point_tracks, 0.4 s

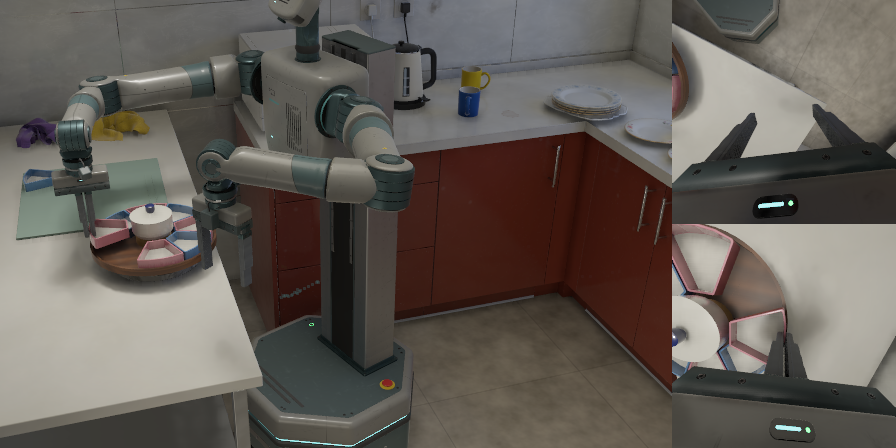R -617 18 2053, 1 88 48, -95 16 -28, 4. L -234 101 1753, 0 88 48, 79 29 -54, 104. Base. Camera 1104, 0 -88 -48
0: (81.4, 187.0, 1.995)
1: (93.7, 229.2, 2.056)
2: (83.8, 230.8, 2.050)
10: (221.5, 220.7, 1.696)
11: (246.7, 279.6, 1.720)
12: (204.8, 260.9, 1.787)
base: (0.000, 0.000, 0.000)

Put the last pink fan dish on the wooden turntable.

0: (84.5, 195.5, 2.009)
1: (95.8, 237.4, 2.069)
2: (87.6, 238.8, 2.064)
10: (221.5, 220.8, 1.696)
11: (246.7, 279.6, 1.720)
12: (204.8, 261.0, 1.787)
